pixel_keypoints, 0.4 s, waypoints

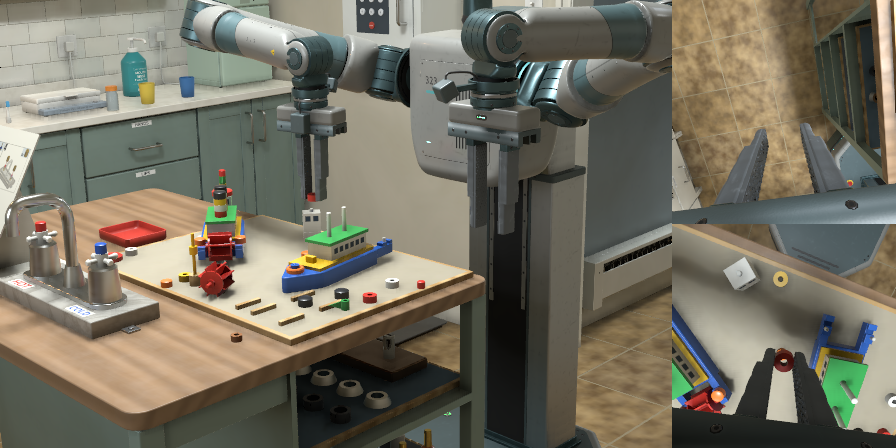R -42 -59 1973, 3 96 28, 82 14 -55, 22. L 221 -4 1465, 3 96 27, -65 -19 74, 40. Base. Camera 611, -3 -96 -27

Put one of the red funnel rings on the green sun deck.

R502354448499450446508452452 L655370500 B500500500
